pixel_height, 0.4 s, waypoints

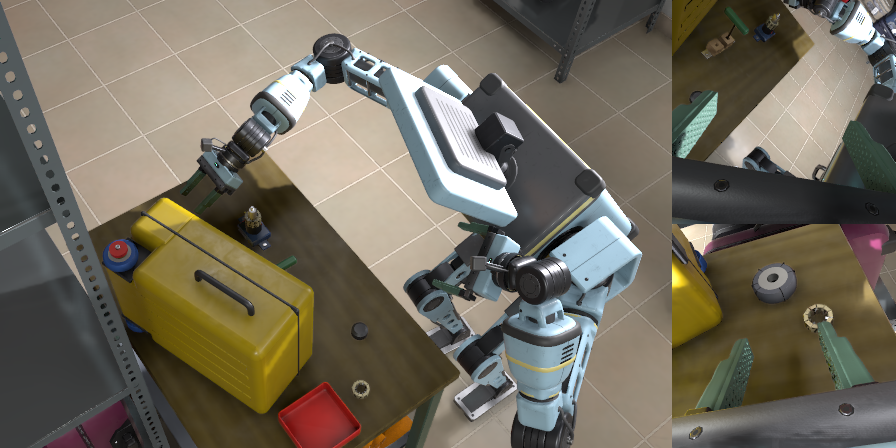R -287 1542 1155, -67 56 -49, -58 1 81, 57. L 267 1253 821, -60 55 58, 40 -42 81, 110. Base. Camera 1630, 3 82 58, 100 -4 0

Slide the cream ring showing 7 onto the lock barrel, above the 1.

R170209041499510502500 L452255376 B500500500
